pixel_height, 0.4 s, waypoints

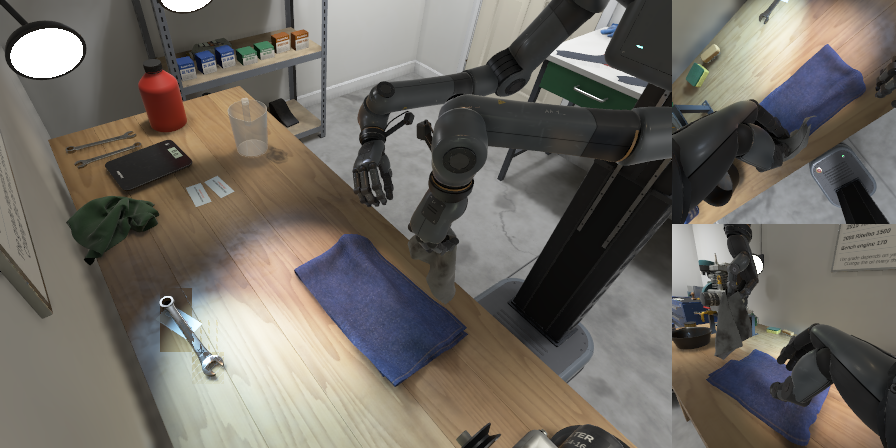R 133 650 730, 35 75 -57, -55 -33 -77, 30, tips 17 24 124, 26 70 125, 6 70 125, -15 70 121. L 213 545 525, 54 75 38, 61 -67 43, 0, tips 16 -49 119, 24 -57 125, 6 -57 125, -13 -51 121. Base. Camera 829, 2 71 70, 100 -3 0

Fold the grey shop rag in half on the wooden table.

R383201184496500478500t500500500i500500499m500500500r499500500 L442228285t505479488i498522490m500510495
